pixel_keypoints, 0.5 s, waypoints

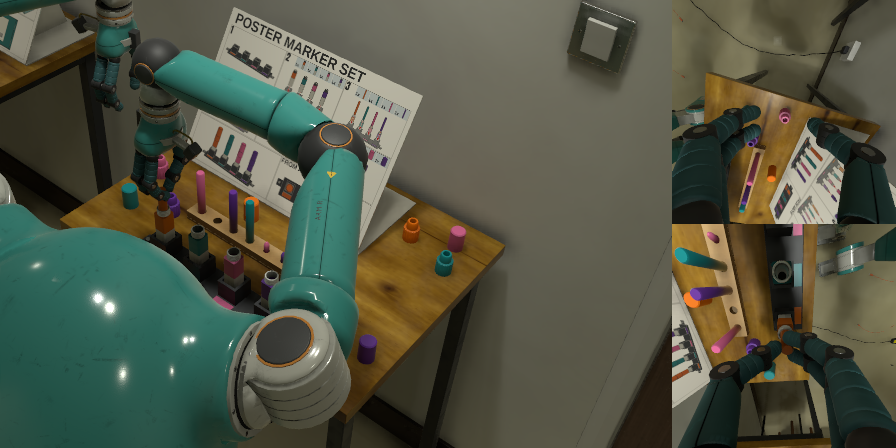R -277 -59 1402, -10 73 68, -61 50 -62, 2, tips 0 -10 145, 12 7 146, -12 11 147. L -377 -235 1548, -7 73 68, 39 -60 69, 51, tips 0 35 145, 12 -33 147, -12 -34 147. Base. Camera 1069, 7 -73 -67

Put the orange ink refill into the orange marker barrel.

R327376514333458512325466514t500511495i500494498m500489495 L282213500300286501276318499t500499500i500500500m500500500 B500500500
